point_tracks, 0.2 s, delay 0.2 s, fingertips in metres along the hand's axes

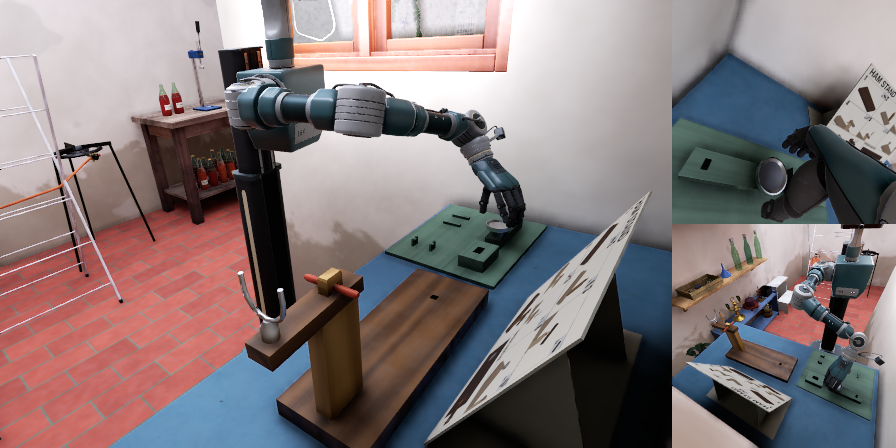R 397 -24 1012, 7 91 42, 53 32 -78, 80, tips 15 -1 125, 21 94 125, 4 94 125, -12 95 121, -28 96 106. Camera 525, -7 -90 -42
0: (503.6, 165.7, 0.962)
1: (481.9, 207.3, 1.051)
2: (516.7, 219.8, 0.973)
3 thumb: (0.015, -0.001, 0.125)
4 index: (0.021, 0.094, 0.125)
5 middle: (0.004, 0.094, 0.125)
6 ring: (-0.012, 0.095, 0.121)
7 little: (-0.028, 0.096, 0.106)

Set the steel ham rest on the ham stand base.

0: (504.0, 166.1, 0.963)
1: (482.4, 207.7, 1.052)
2: (517.1, 220.1, 0.974)
7 little: (-0.028, 0.096, 0.107)
